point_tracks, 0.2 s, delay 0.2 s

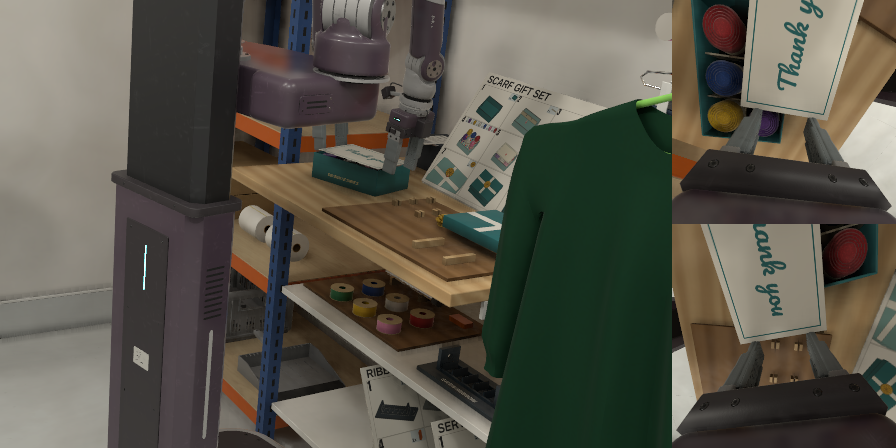R 136 -125 2023, -20 90 39, 67 -16 72, 61. L -11 -181 2146, 3 98 20, -67 17 -72, 60. Base. Camera 568, 10 -95 -30
0: (412.2, 110.7, 1.976)
1: (387.0, 166.3, 1.993)
2: (410.7, 161.9, 2.052)
10: (328.3, 88.8, 2.122)
11: (317.8, 144.4, 2.117)
12: (341.7, 140.6, 2.175)
base: (0.000, 0.000, 0.000)

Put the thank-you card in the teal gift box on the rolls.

0: (399.9, 103.2, 2.039)
1: (374.6, 156.6, 2.058)
2: (396.4, 152.0, 2.118)
10: (320.5, 84.7, 2.171)
11: (311.9, 139.2, 2.164)
12: (334.1, 135.4, 2.224)
base: (0.000, 0.000, 0.001)
